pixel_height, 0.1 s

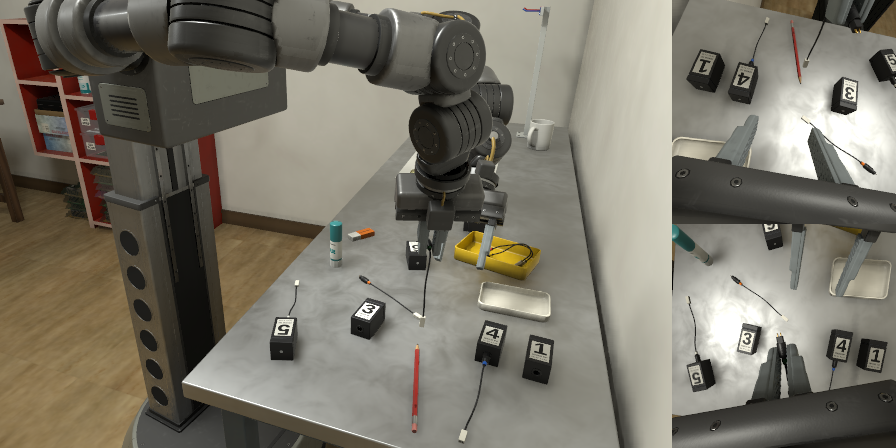R 138 341 647, 2 94 34, 100 0 -5, 9. L 210 409 734, -27 77 -58, -90 0 43, 60. Base. Camera 512, 0 43 90, 100 0 0

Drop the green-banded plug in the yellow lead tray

R428245172500500500491 L459257104 B502500505
